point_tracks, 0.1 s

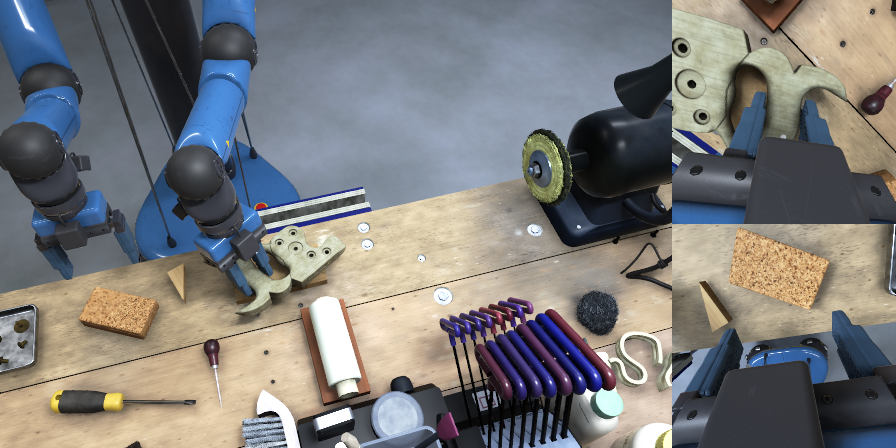R -379 59 847, 8 69 72, -96 24 -12, 94. L -135 87 863, 25 70 67, -66 63 -41, 37. Camera 837, 0 -54 -84
0: (65.4, 206.2, 0.762)
1: (134.8, 251.0, 0.854)
2: (62.7, 268.4, 0.841)
10: (223.9, 224.7, 0.783)
11: (239.8, 287.8, 0.852)
12: (265.2, 264.6, 0.875)

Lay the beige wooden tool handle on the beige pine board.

0: (65.3, 206.0, 0.762)
1: (134.8, 250.8, 0.854)
2: (62.7, 268.2, 0.841)
10: (223.7, 225.4, 0.786)
11: (247.9, 280.8, 0.861)
12: (257.3, 272.1, 0.870)
